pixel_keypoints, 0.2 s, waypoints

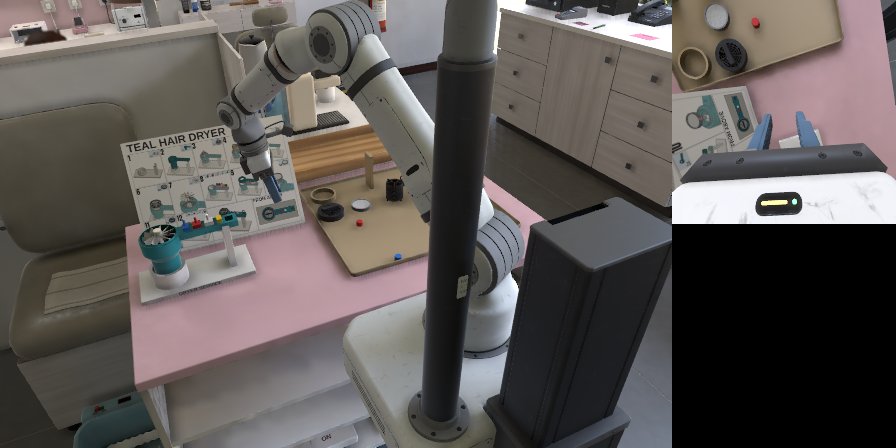R -145 -75 1209, 31 77 55, 14 54 -83, 34. Base. Camera 771, -6 -83 -56

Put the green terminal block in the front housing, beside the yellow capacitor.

R445385521461440519461456519 B500500500
